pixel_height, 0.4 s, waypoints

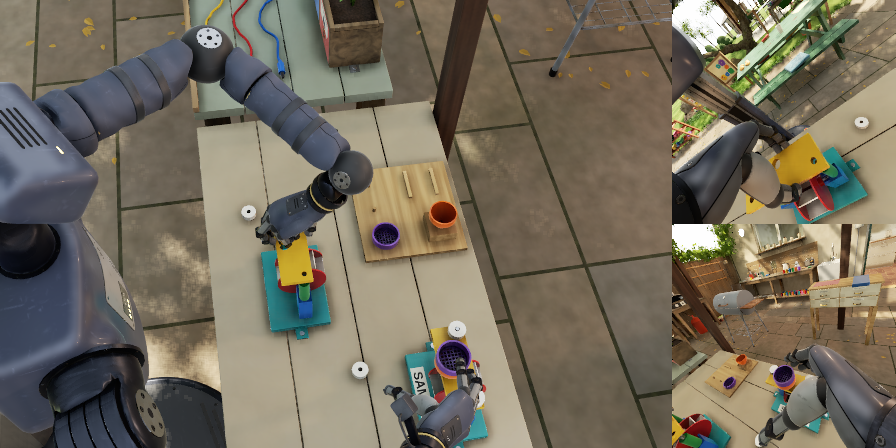R 164 1100 393, -25 64 72, 94 0 33, 96, tips 15 -12 123, 21 106 124, 4 106 125, -13 107 122, -28 104 102. L -58 1211 711, 0 100 0, 98 0 17, 53, tips 15 -12 125, 24 -80 126, 7 -80 125, -10 -42 56, -22 -42 51. Base. Camera 1403, 2 86 52, 100 -2 0

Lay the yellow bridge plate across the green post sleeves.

R426378303 L289233189500500500485t501479497i499512499m500511498r500500500l501501500 B500500500
